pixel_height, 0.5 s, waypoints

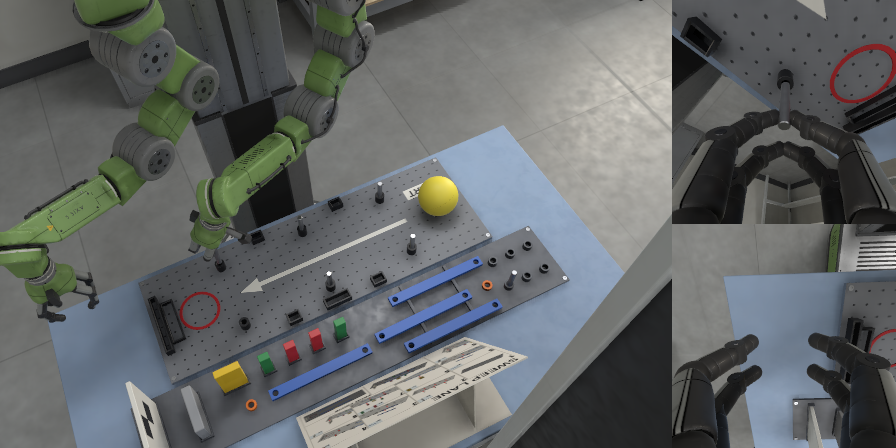R -630 1185 536, 0 100 0, 91 0 42, 49, tips 18 -32 147, 18 32 147, -18 32 147, -18 -32 147. L -365 1219 694, -32 94 11, -34 -1 -94, 5, tips 18 10 146, 18 -10 146, -18 -5 145, -18 5 145. Base. Camera 1325, -4 85 52, 100 5 0

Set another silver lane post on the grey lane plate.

R073303140500500500501t500500500i500501500m500501500r500499500 L206245100500500500495t500474485i500536476m500532477r500468478 B500500500
